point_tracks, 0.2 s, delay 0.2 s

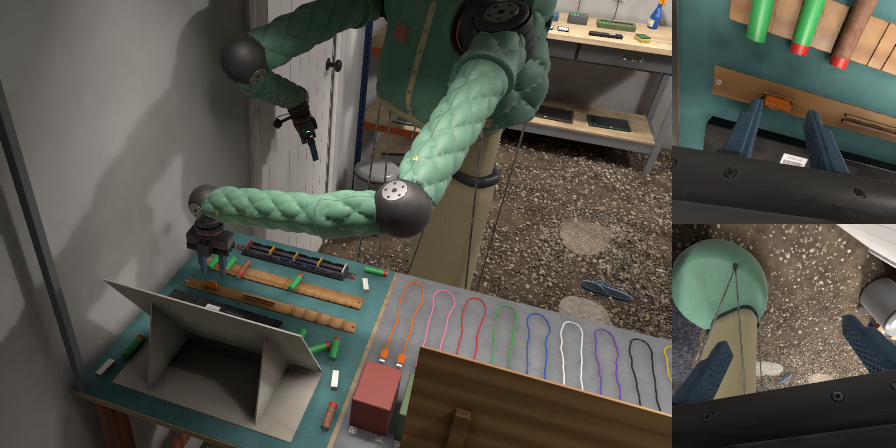R -95 -269 2002, 19 71 68, -36 -59 72, 110. L -319 119 1455, -6 82 57, 97 19 -18, 42. Base. Camera 1004, 6 -82 -57
0: (300.9, 119.7, 1.921)
1: (314.7, 156.9, 1.955)
2: (302.7, 139.0, 2.049)
10: (209.0, 231.6, 1.387)
11: (223.5, 271.3, 1.450)
12: (201.3, 266.5, 1.461)
base: (0.000, 0.000, 0.000)

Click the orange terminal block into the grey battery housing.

0: (301.0, 119.7, 1.921)
1: (314.7, 156.9, 1.955)
2: (302.7, 139.0, 2.049)
10: (206.1, 232.1, 1.384)
11: (220.2, 272.5, 1.445)
12: (198.7, 266.6, 1.459)
base: (0.000, 0.000, -0.001)
